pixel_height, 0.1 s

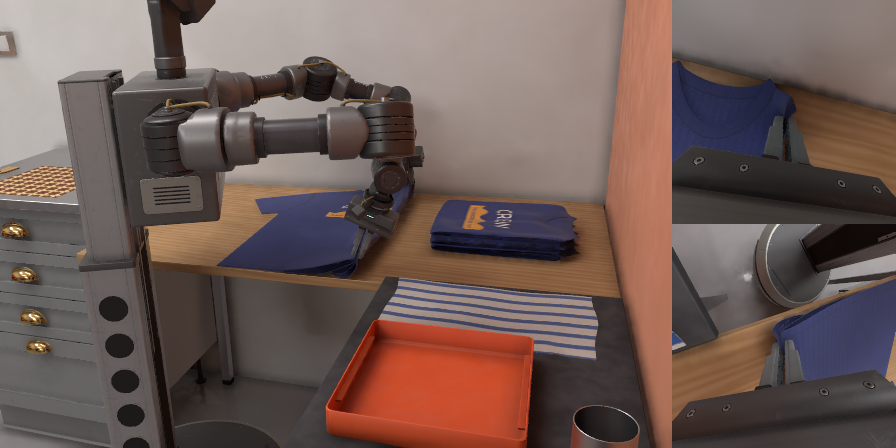R 31 568 1430, -33 93 16, -89 -36 28, 5. L 208 564 2012, 19 88 43, 95 -5 -30, 6. Base. Camera 628, -1 33 94, 100 4 0

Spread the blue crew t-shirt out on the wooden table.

R364257047500500500502 L413183051502500502501 B500500500
